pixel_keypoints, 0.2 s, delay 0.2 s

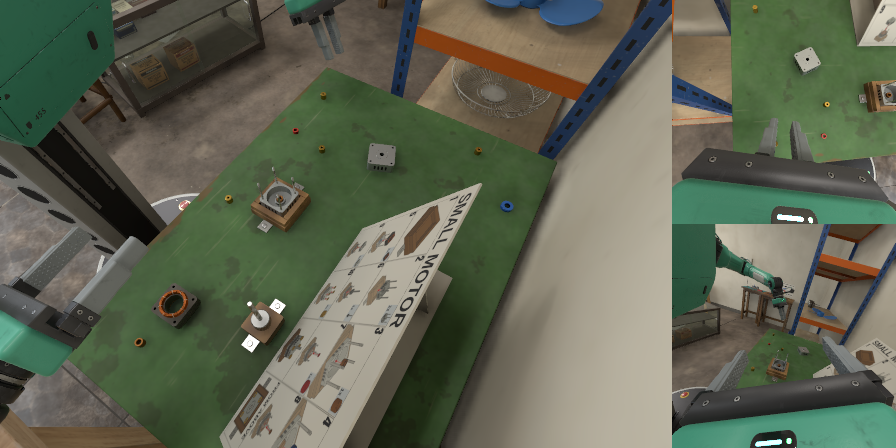R -251 23 378, 39 -76 52, 84 8 -53, 110. L -6 -367 747, 36 74 57, -71 61 -34, 19. Base. Camera 617, 0 -50 -87

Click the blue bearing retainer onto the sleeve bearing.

R168688499239521499298541499 L474148499 B503502489
